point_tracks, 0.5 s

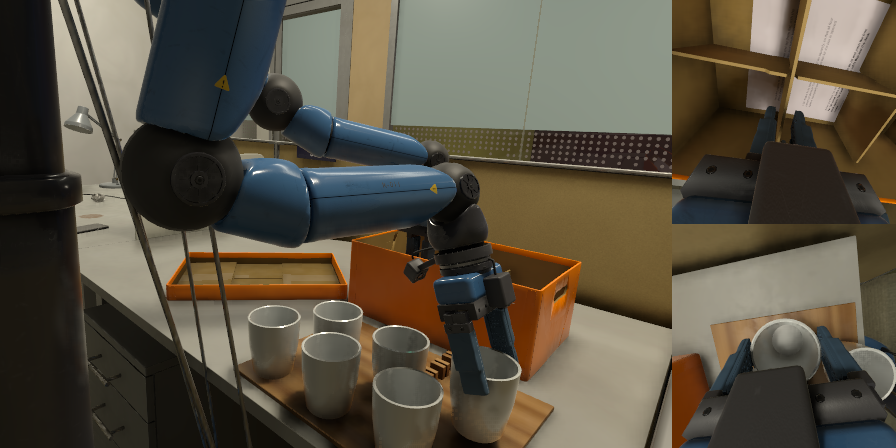R 190 178 523, 22 97 -5, -67 12 -73, 81. L 173 90 890, -5 98 21, 74 18 -65, 22. Base. Camera 387, 5 -98 -21
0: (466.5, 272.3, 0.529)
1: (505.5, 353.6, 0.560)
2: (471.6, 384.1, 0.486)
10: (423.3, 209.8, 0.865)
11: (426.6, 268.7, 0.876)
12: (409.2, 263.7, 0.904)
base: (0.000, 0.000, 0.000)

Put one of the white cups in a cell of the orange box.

0: (478.6, 181.1, 0.514)
1: (516.4, 269.9, 0.544)
2: (489.5, 287.3, 0.475)
10: (402.8, 175.3, 0.863)
11: (406.0, 233.8, 0.887)
12: (387.4, 229.5, 0.907)
